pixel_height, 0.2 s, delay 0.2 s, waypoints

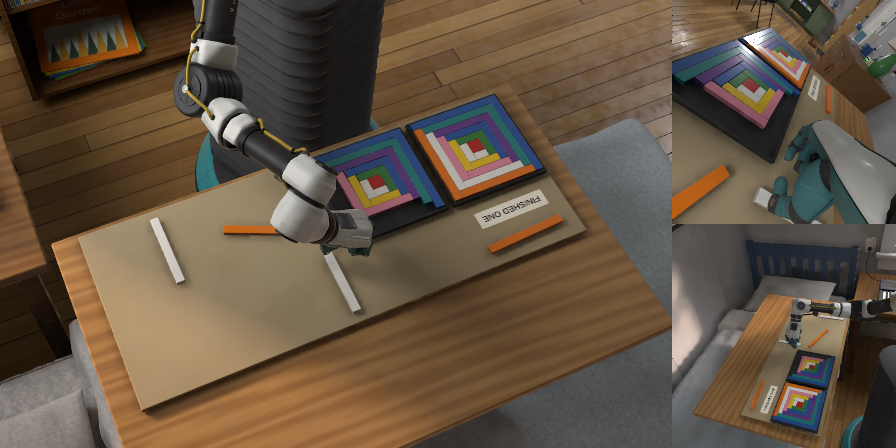R 84 1518 854, 0 100 1, 91 -1 42, 12, tips 18 28 106, 17 66 108, 6 44 74, -10 40 66, -22 39 60. Base. Camera 1563, 4 86 51, 100 -4 0

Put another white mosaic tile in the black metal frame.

R342268035500500500500t500499500i500500500m500500500r500500500l500500500 B500500500
